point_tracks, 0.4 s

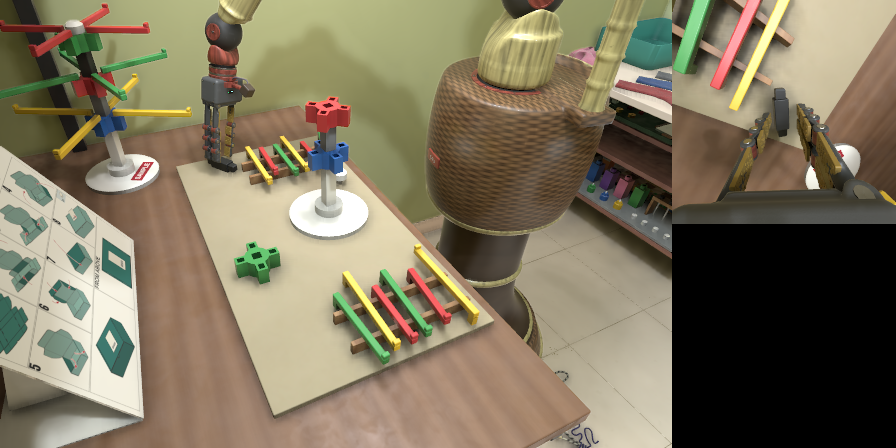R -289 -185 1152, -14 89 44, -51 32 -80, 42. Base. Camera 634, 0 -78 -62
0: (221.0, 101.3, 1.099)
1: (228.3, 147.1, 1.177)
2: (210.8, 151.8, 1.128)
base: (0.000, 0.000, 0.000)

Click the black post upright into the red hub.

0: (222.4, 108.7, 1.111)
1: (224.1, 155.0, 1.173)
2: (217.9, 156.8, 1.155)
